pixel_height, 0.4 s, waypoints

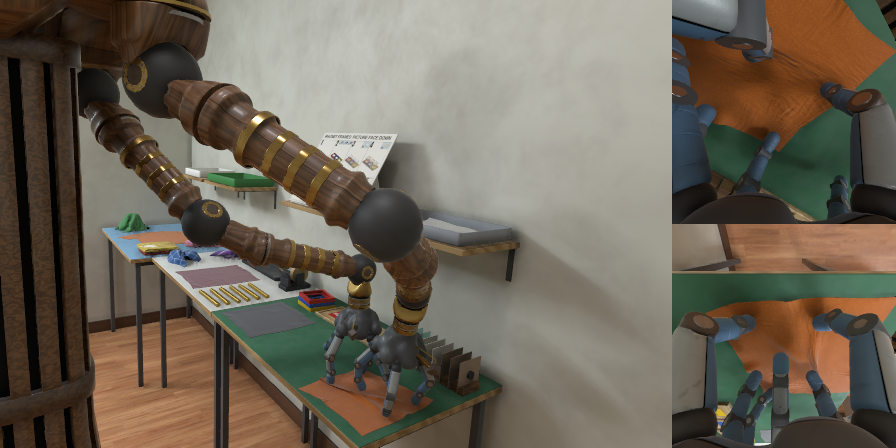R 161 599 1039, -12 98 16, -98 -14 16, 112, tips 0 -66 179, 66 0 179, 0 65 179, -66 0 179. L 83 606 1157, 0 100 -2, -82 -1 -58, 84, tips 0 80 184, 146 0 158, 0 -23 179, -140 0 163. Base. Camera 627, 1 17 98, 100 -5 0

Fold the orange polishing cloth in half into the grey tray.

R388390028500500500501t500500500i500500500m500500500r500500500 L353370015501500500497t500499496i498500502m500513494r495500496 B500500500
